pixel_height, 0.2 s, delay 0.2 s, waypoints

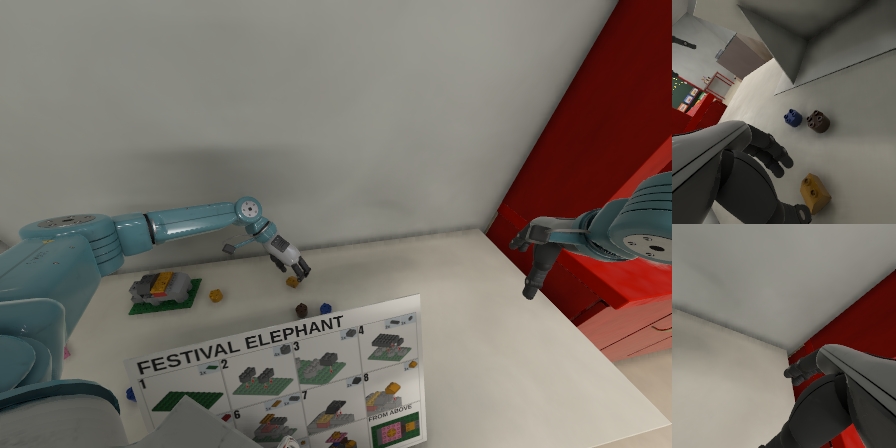R 344 326 263, 0 100 0, 40 0 92, 96, tips 15 -12 123, 21 106 124, 4 106 125. L -128 534 407, 6 99 11, -91 0 43, 44, tips 15 -18 124, 24 -76 125, 6 -76 126. Base. Camera 586, 0 65 76, 100 0 0

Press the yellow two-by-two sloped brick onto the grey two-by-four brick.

R522265260 L291275036500498500499t500500500i500500500m500501499 B500500500
